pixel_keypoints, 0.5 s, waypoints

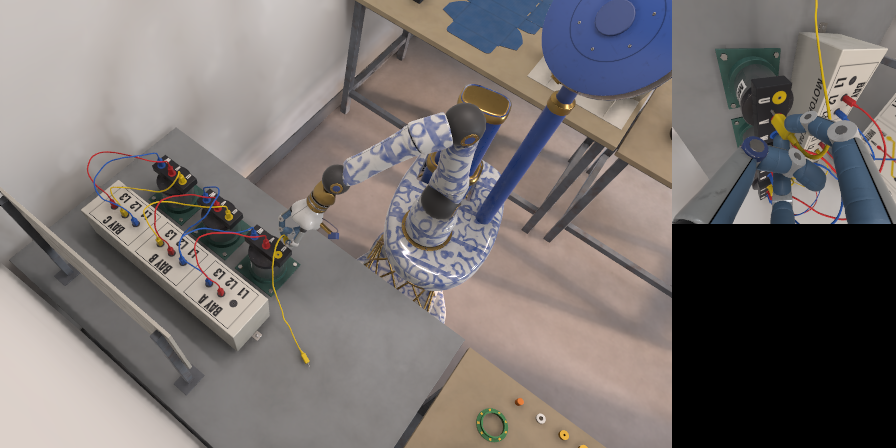R -133 39 1416, -54 59 60, -72 4 -69, 19, tips 0 28 100, 12 2 143, -12 4 142. Base. Camera 1488, 8 -48 -87

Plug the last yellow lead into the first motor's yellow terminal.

R465491501444530494437530501t500500500i485498492m516498492 B500500500
